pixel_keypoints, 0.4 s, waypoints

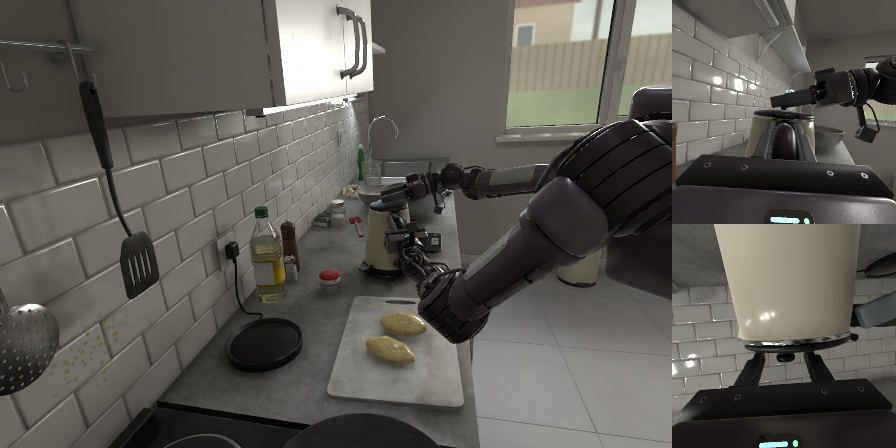R 151 -85 1212, -94 27 20, -10 34 -94, 55. L 174 -13 1140, -16 -60 78, 99 -11 12, 24. Camera 1483, -7 -94 -33

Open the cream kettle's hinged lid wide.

R585441500547457480548460520 L571532501562492498555492501
